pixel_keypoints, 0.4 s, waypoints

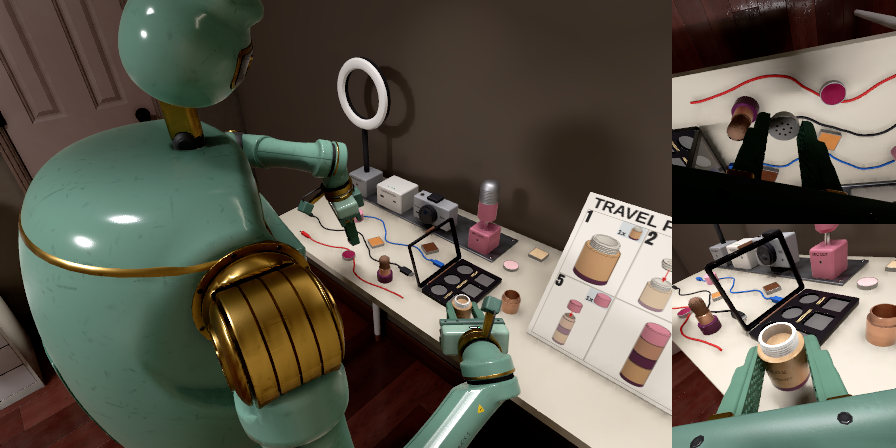R 250 169 855, 7 -31 95, 100 -4 -9, 37. L 38 28 1016, 26 77 58, -28 -51 81, 26. Base. Camera 704, -9 -83 -56

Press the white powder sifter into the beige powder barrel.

R597649573585605561594604565 L542477404553541397555550416 B500500500
